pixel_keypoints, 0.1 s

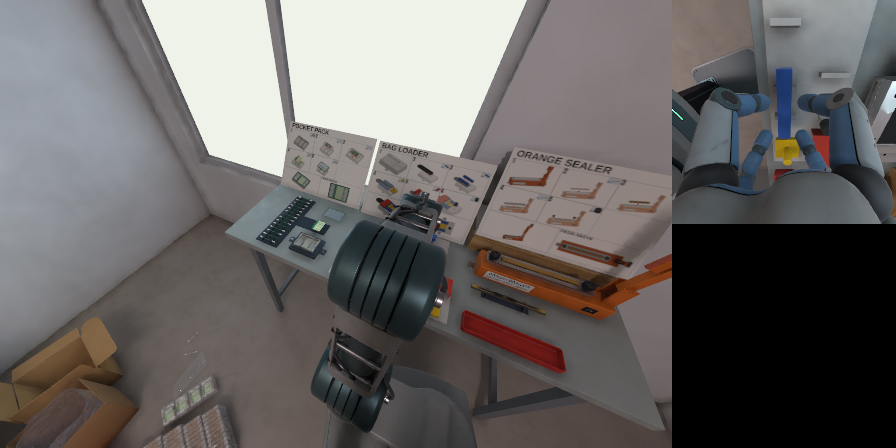R 177 164 666, 0 70 71, 95 -22 22, 56, tips 0 -37 158, 38 0 158, 0 37 157, -37 0 157. Base. Camera 1520, 0 -70 -71

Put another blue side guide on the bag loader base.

R565550522546590521566580518t500500500i500500500m500500500r500500500 B500500500
